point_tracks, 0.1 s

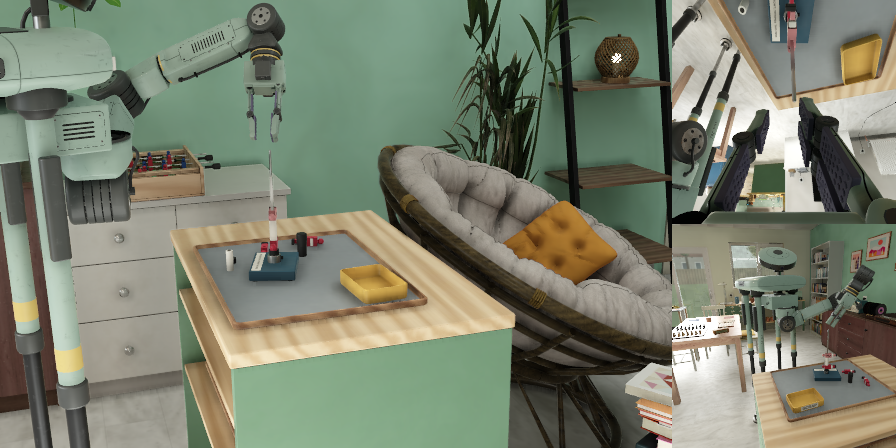R -148 -192 1818, 0 96 -29, 100 -1 -2, 30. Base. Camera 615, -2 -96 -27
0: (264.0, 76.4, 1.853)
1: (250.6, 129.5, 1.818)
2: (275.0, 129.2, 1.817)
base: (0.000, 0.000, 0.000)

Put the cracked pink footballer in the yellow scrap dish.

0: (269.4, 78.5, 1.854)
1: (256.4, 131.8, 1.819)
2: (280.8, 131.3, 1.818)
